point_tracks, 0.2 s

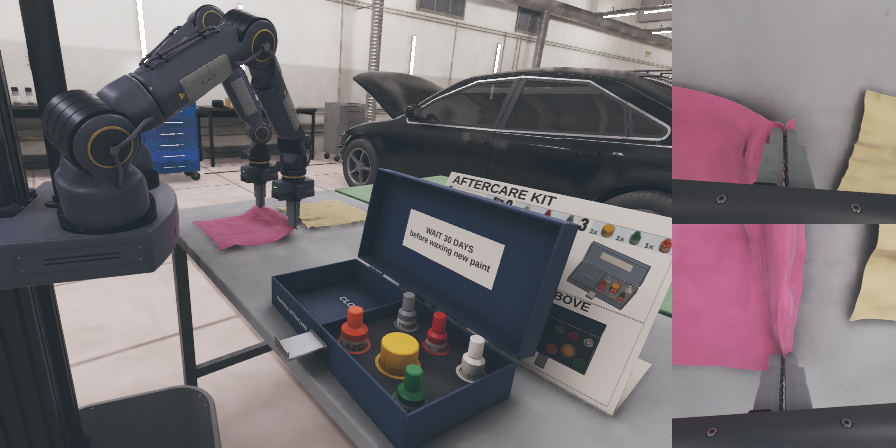R -121 -6 1120, -4 95 32, 80 -16 58, 2. L -247 -71 1294, -4 95 32, 77 -17 62, 2. Base. Camera 403, 4 -95 -32
0: (292.4, 179.1, 1.082)
1: (288.6, 221.5, 1.113)
2: (295.4, 220.3, 1.126)
10: (258.4, 164.6, 1.256)
11: (262.2, 200.8, 1.301)
12: (256.3, 201.7, 1.287)
base: (0.000, 0.000, 0.000)

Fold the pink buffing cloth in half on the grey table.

0: (297.8, 163.0, 1.060)
1: (294.1, 206.7, 1.092)
2: (300.3, 205.7, 1.103)
10: (261.8, 150.7, 1.232)
11: (265.1, 188.1, 1.276)
12: (259.7, 188.8, 1.264)
